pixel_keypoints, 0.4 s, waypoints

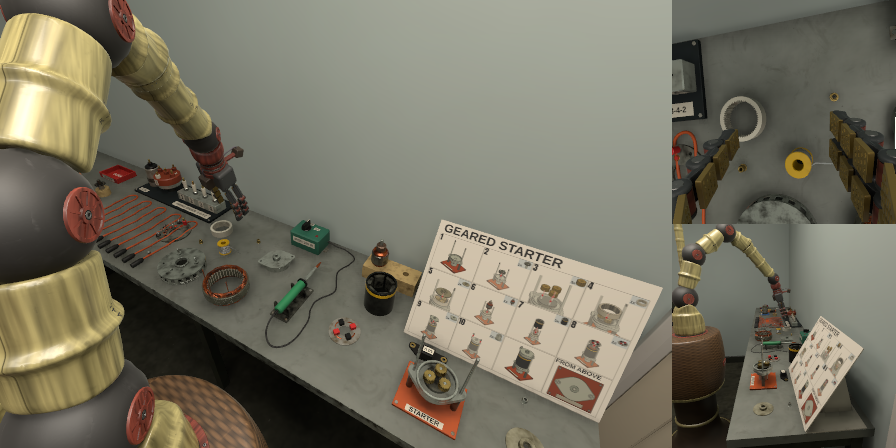R -324 -56 992, -3 55 84, 82 50 -30, 82. Base. Camera 710, 2 -80 -60

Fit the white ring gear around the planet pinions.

R367436582368465571395480573 B500500500
